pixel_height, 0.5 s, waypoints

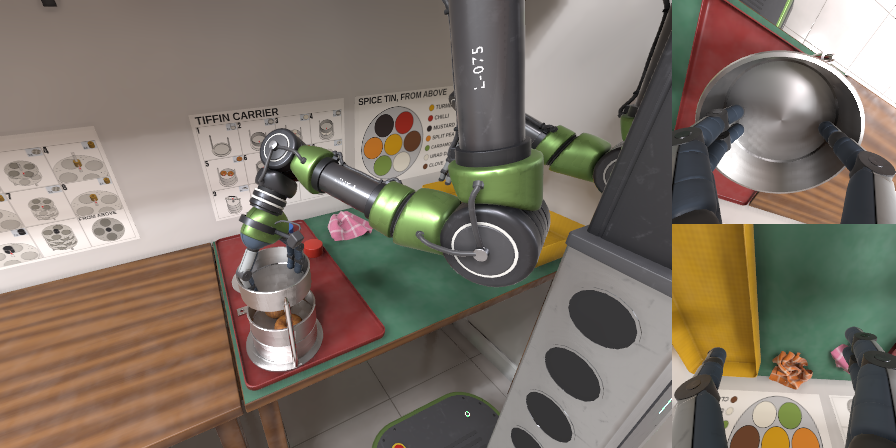R 354 336 858, -7 98 16, -84 3 -55, 126, tips 0 -75 146, 12 74 147, -12 74 147. L -136 390 475, 0 100 0, -66 0 -75, 83, tips 0 48 147, 12 -52 147, -12 -53 147. Base. Camera 570, -2 50 87, 100 4 0

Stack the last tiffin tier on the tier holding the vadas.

R462170234500500500500 L274282164500500500543t500535490i500470490m500473492
